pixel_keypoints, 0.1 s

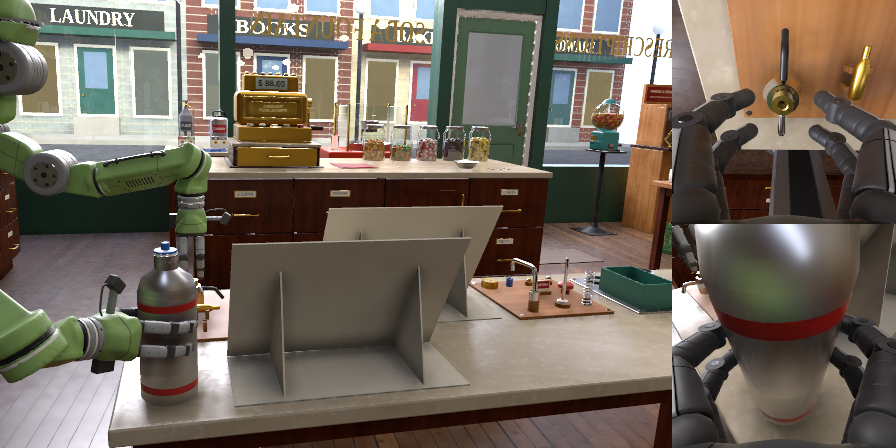R -282 174 979, 45 8 89, 88 13 -46, 86, tips 18 -52 147, 18 50 147, -18 49 147, -18 -52 147. L -339 107 1401, -3 98 21, 23 21 -95, 52, tips 19 34 147, 18 -34 147, -18 -34 146, -18 33 146. Base. Camera 493, 3 -98 -21

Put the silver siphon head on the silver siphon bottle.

R272666500309647497350664504t500521499i501460494m501461494r501542494 L356501503356581506356569500t500495499i500507500m500506499r500495499 B500500500
